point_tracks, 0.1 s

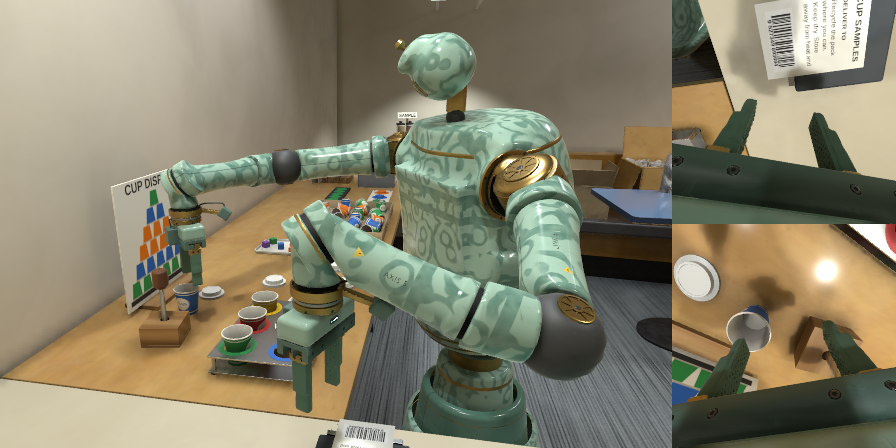R -324 111 1079, 1 96 27, 52 22 -82, 78. L -23 218 637, 0 96 28, -53 23 -82, 57. Base. Camera 518, -1 -96 -28
0: (185.6, 221.1, 1.047)
1: (185.0, 266.0, 1.119)
2: (196.9, 279.5, 1.039)
10: (316.9, 304.2, 0.604)
11: (300.8, 402.4, 0.606)
12: (333.2, 372.6, 0.669)
base: (0.000, 0.000, 0.000)

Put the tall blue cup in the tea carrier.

0: (180.2, 220.2, 1.078)
1: (179.8, 263.9, 1.151)
2: (191.0, 277.0, 1.070)
10: (317.0, 304.2, 0.604)
11: (300.9, 402.5, 0.606)
12: (333.3, 372.7, 0.669)
